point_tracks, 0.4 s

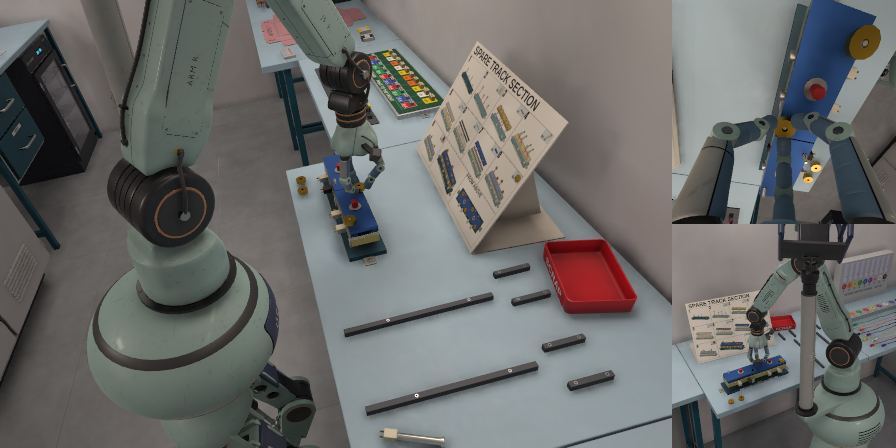R 50 -87 1021, 13 77 63, -99 6 13, 18, tips 0 -17 146, 16 8 147, -14 8 146. Base. Camera 677, -13 -76 -63
0: (352.2, 133.4, 0.946)
1: (366.8, 182.1, 1.018)
2: (349.1, 183.3, 1.023)
3: (0.000, -0.017, 0.146)
4: (0.016, 0.008, 0.147)
5: (-0.014, 0.008, 0.146)
base: (0.000, 0.000, 0.000)

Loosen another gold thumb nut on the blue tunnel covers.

0: (351.3, 133.2, 0.945)
1: (361.6, 180.2, 1.024)
2: (353.3, 184.8, 1.015)
3: (0.000, -0.002, 0.138)
4: (-0.004, -0.006, 0.134)
5: (0.007, 0.002, 0.134)
